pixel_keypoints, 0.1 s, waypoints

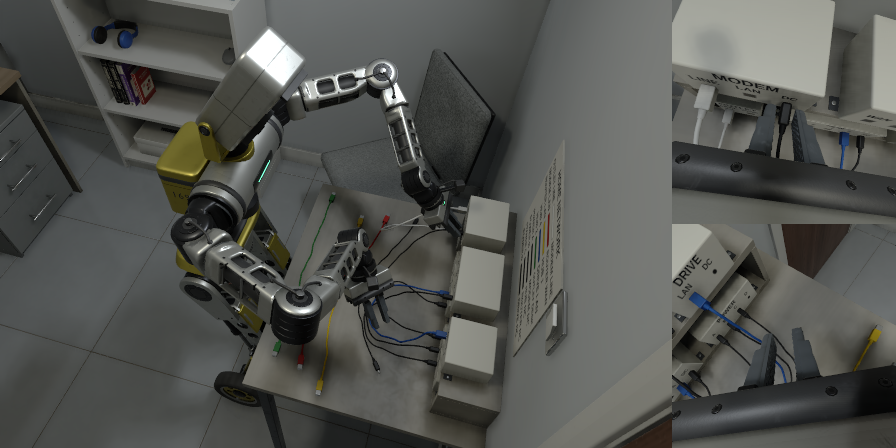R 105 230 1220, 32 91 27, -86 40 -32, 20. L 335 15 1421, 62 61 50, -27 76 -59, 20. Base. Camera 1285, 1 -61 -79

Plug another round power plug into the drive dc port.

R527577501550636502535650500 L595465499616516497618496501 B500500500
